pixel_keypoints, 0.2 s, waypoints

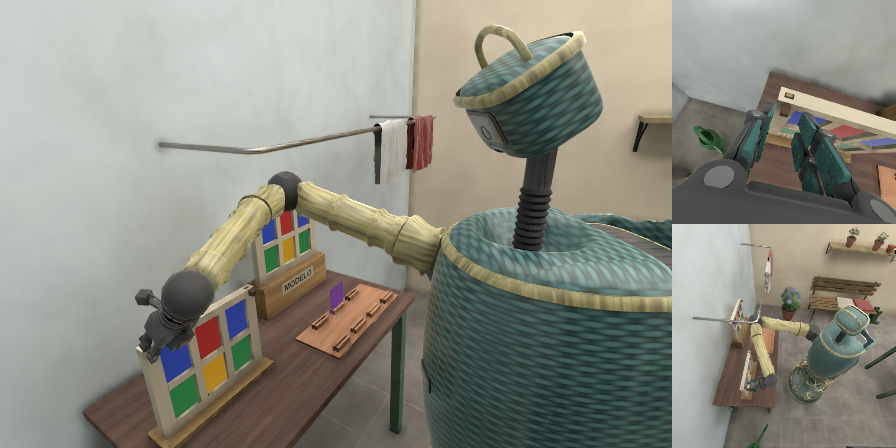R -381 259 763, -53 59 61, 56 -30 77, 33. Base. Camera 801, -3 -94 -34

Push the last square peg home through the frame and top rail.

R347644464320693467344671468
